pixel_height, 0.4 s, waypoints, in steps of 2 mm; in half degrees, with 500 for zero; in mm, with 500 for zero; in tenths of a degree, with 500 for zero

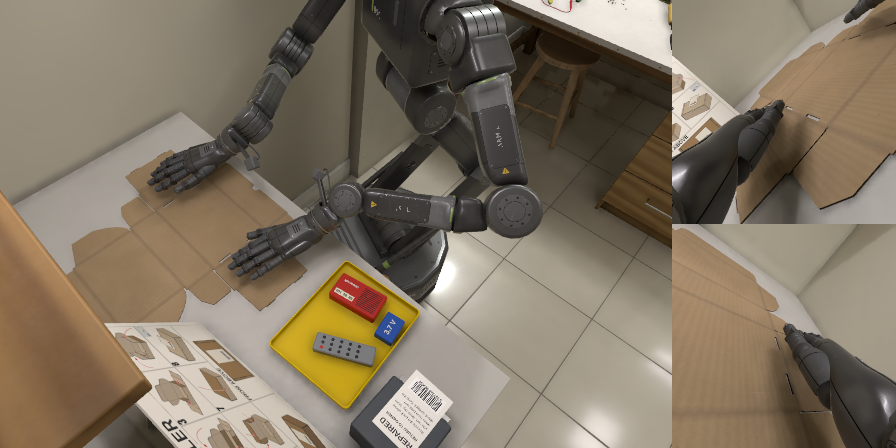R -327 844 708, -29 95 -10, -90 -31 -31, 28, tips 55 104 74, 26 140 101, 5 153 102, -17 145 97, -40 123 85. L -120 847 512, -28 95 -12, 88 31 37, 28, tips 55 -104 74, 26 -141 101, 5 -153 102, -18 -145 97, -40 -123 85. Base. Camera 1664, 1 81 58, 100 -1 0

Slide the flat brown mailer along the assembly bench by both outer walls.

R201197394499500500501t500500500i501503497m500500500r500500500 L278265394500500500501t501500500i501498497m500500500r500500500l500500500 B500500500
